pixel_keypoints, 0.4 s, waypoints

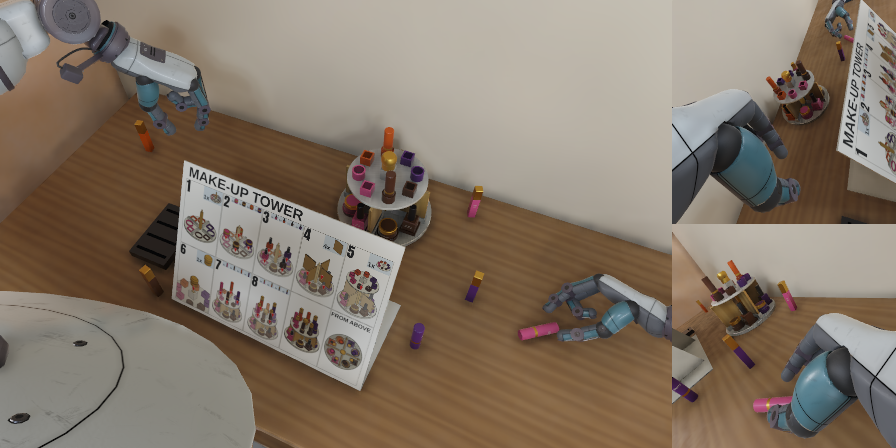R 418 178 955, -82 45 35, -15 -76 63, 21, tips 22 29 153, 22 87 155, 9 54 93. L -276 -182 933, 2 60 80, -98 17 -11, 17, tips 22 -32 153, 23 -84 155, 9 -54 92. Base. Camera 923, -1 -60 -80

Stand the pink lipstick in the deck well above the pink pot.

R782614521720660526714640517t500508500i502489500m500500500 L330266500340350500357347499t500500500i500500500m500500500 B500500500
